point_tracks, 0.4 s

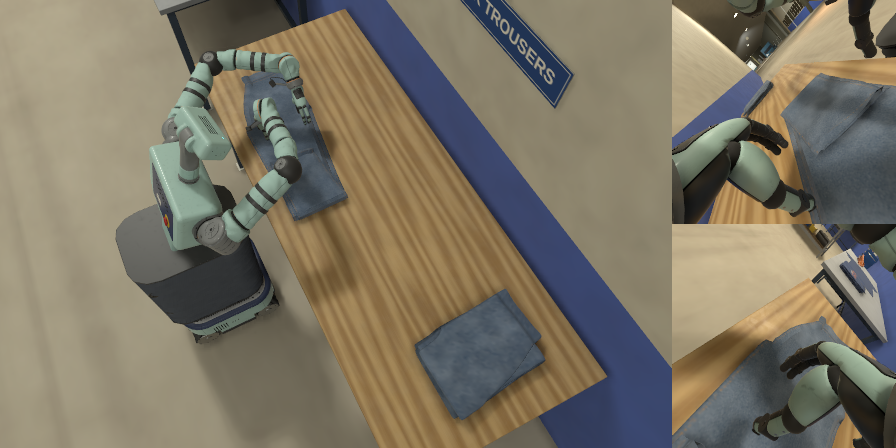R -280 -355 1964, 11 60 80, -43 -69 58, 60, tips 13 3 104, 18 76 105, 3 76 105. L -131 -421 1993, 12 60 79, -43 -69 58, 61, tips 12 -3 105, 18 -75 106, 3 -76 105. Base. Camera 1710, -3 -44 -90
0: (255.3, 107.0, 1.868)
1: (266.2, 137.3, 1.940)
2: (259.1, 125.1, 1.987)
3: (0.013, 0.003, 0.104)
4: (0.018, 0.076, 0.105)
5: (0.003, 0.076, 0.105)
10: (296.1, 90.8, 1.898)
11: (297.6, 109.7, 2.016)
12: (305.6, 121.4, 1.969)
13: (0.012, -0.003, 0.105)
14: (0.018, -0.075, 0.106)
15: (0.003, -0.076, 0.105)
base: (0.000, 0.000, 0.000)

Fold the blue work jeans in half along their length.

0: (255.6, 107.4, 1.867)
1: (266.5, 137.7, 1.939)
2: (259.3, 125.5, 1.986)
3: (0.012, 0.003, 0.105)
10: (296.4, 91.2, 1.896)
11: (297.8, 110.0, 2.015)
12: (305.9, 121.7, 1.968)
13: (0.013, -0.003, 0.105)
base: (0.004, 0.023, 0.000)
